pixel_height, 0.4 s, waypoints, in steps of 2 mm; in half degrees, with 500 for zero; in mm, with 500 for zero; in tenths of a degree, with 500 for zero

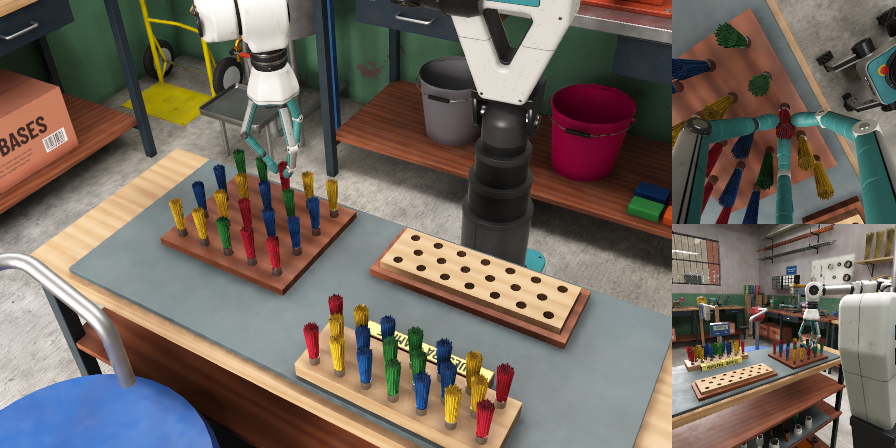R -136 714 1041, 0 100 0, 100 0 -4, 14, tips 0 -12 198, 12 8 199, -12 7 199. Base. Camera 1659, -4 63 77, 100 6 0

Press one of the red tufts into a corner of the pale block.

R280129513500500500498t500519492i475485489m525485488
